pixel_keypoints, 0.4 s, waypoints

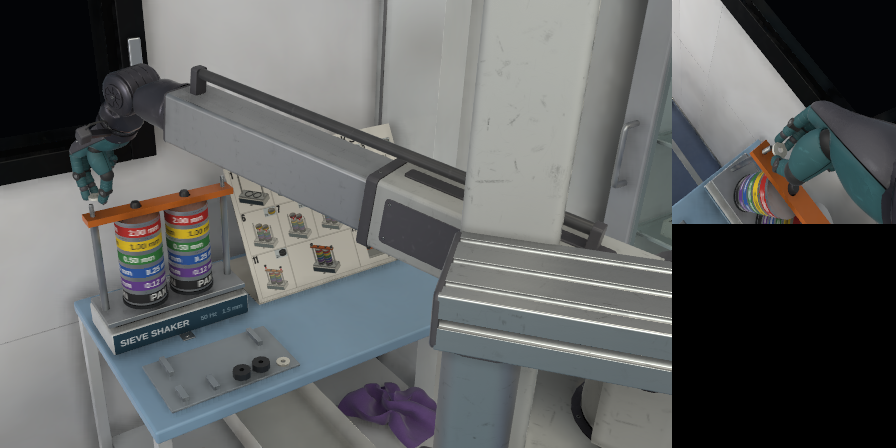R -407 -51 1256, -2 89 45, -79 -29 54, 16, tips 15 32 121, 24 63 123, 6 62 123, -8 29 64, -17 31 57. Base. Camera 814, 2 -89 -45

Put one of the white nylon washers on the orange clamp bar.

R247361498260463501252459495t501510497i499494499m500495498r500500499l500500501 B500500500
